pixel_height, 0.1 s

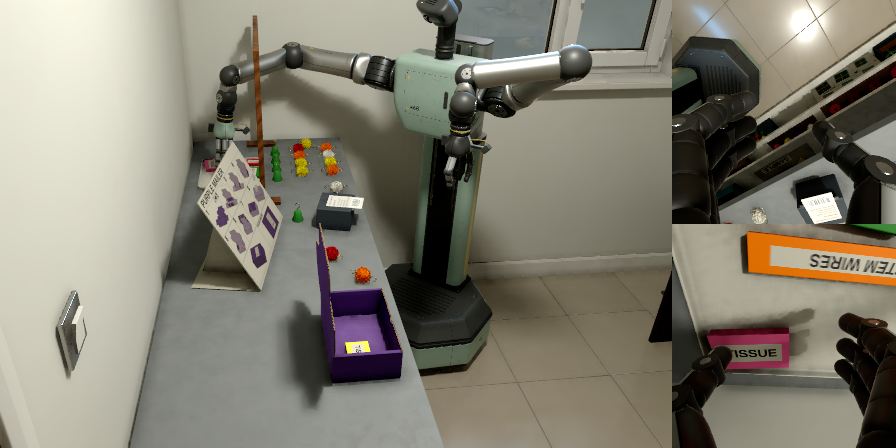R -421 924 2146, -15 99 -6, 29 -1 -96, 93, tips 0 -56 145, 23 54 147, 0 54 147, -23 54 147. L 370 784 1681, 1 100 0, -57 0 -82, 49, tips 0 34 145, 23 -33 146, 0 -32 146, -23 -32 146. Base. Camera 981, 1 49 87, 100 -1 0

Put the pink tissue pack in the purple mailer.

R215155058502503494501t500500500i500500500m500500500r500500500 L454178197500500500501t500500500i500500500m500501500r500500500 B500500500
